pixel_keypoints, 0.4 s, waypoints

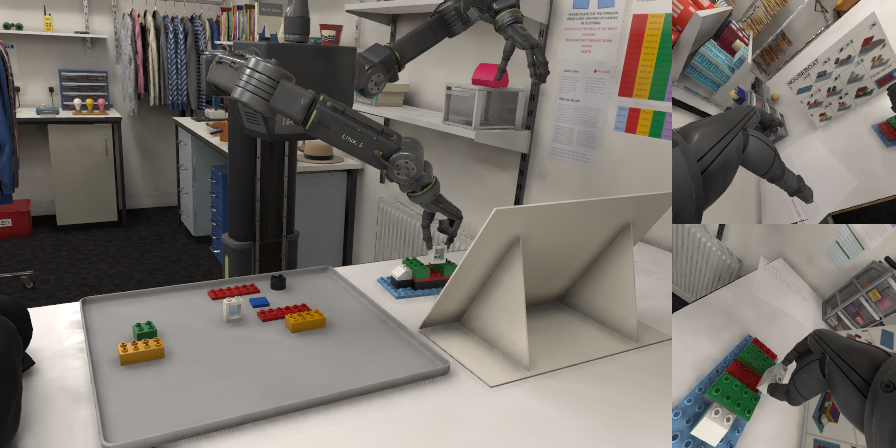R 207 40 1167, -5 96 29, 94 -6 34, 15, tips 13 20 104, 12 58 105, 6 38 52, -9 36 47, -18 35 43. L 402 -324 1283, -5 96 29, -59 -26 76, 81, tips 13 10 103, 18 -89 104, 3 -89 105, -11 -90 102, -24 -88 86. Base. Camera 471, 5 -95 -29

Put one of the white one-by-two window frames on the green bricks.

R614446504597531502606531499t502528489i505472489m500500501r500500500l500500500 L687196500 B500500500
